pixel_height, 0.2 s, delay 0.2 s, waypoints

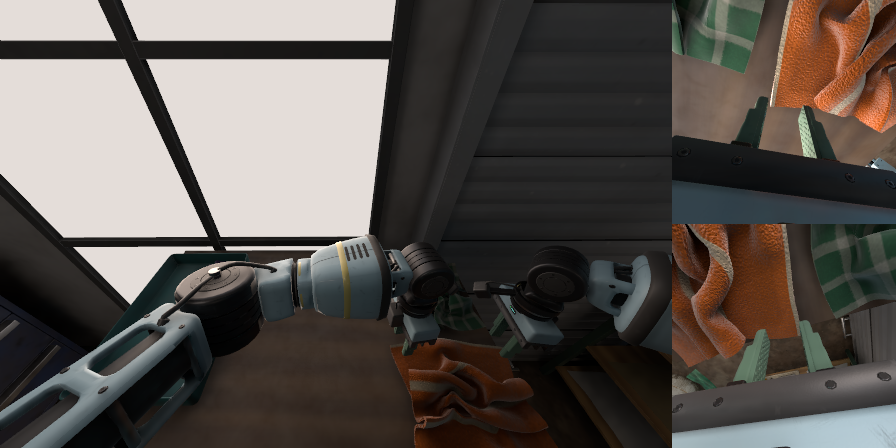R 356 494 224, -2 100 -7, 11 7 99, 35. L 146 494 229, 0 100 -8, 14 -8 -99, 36. Base. Head 0 38. Camera 551, 0 61 79, 100 0 0

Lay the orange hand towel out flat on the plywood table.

R494349012501501500490 L401348011501496499489 B500500500
